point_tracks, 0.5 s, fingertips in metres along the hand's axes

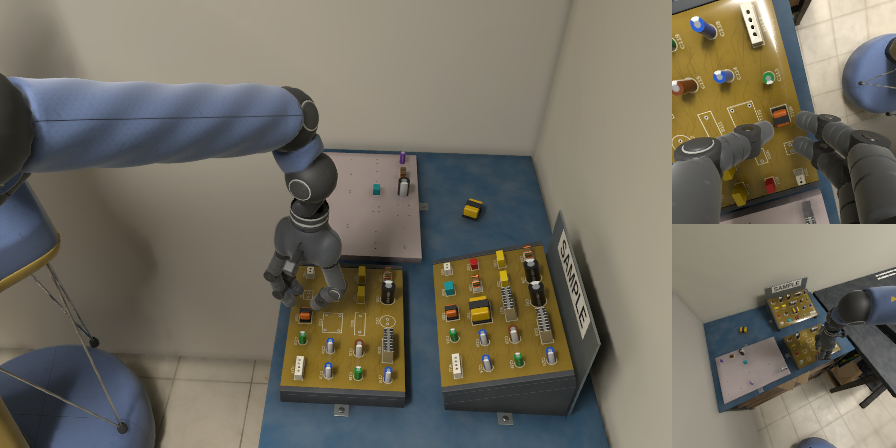R -52 123 1150, -6 73 68, -92 -31 25, 21, tips 0 -23 177, 15 21 178, -15 21 178. Base. Camera 928, 0 -74 -67
0: (306.9, 245.4, 1.068)
1: (315.4, 299.0, 1.144)
2: (293.6, 290.9, 1.155)
3 thumb: (0.000, -0.023, 0.177)
4 index: (0.015, 0.021, 0.178)
5 middle: (-0.015, 0.021, 0.178)
base: (0.000, 0.000, 0.000)

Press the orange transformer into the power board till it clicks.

0: (294.8, 247.3, 1.070)
1: (302.9, 299.8, 1.149)
2: (281.1, 291.4, 1.158)
